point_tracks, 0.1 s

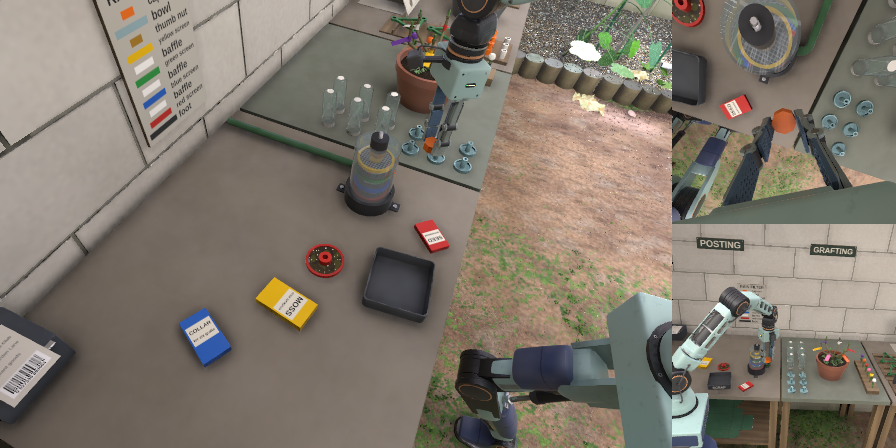R 204 -175 806, -8 63 78, -23 -77 60, 36. Base. Camera 666, 8 -62 -78
0: (452.2, 85.6, 0.713)
1: (439.4, 146.9, 0.789)
2: (429.0, 129.4, 0.823)
base: (0.000, 0.000, 0.000)

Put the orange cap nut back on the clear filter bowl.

0: (442.4, 72.8, 0.688)
1: (432.4, 135.1, 0.770)
2: (417.6, 121.8, 0.793)
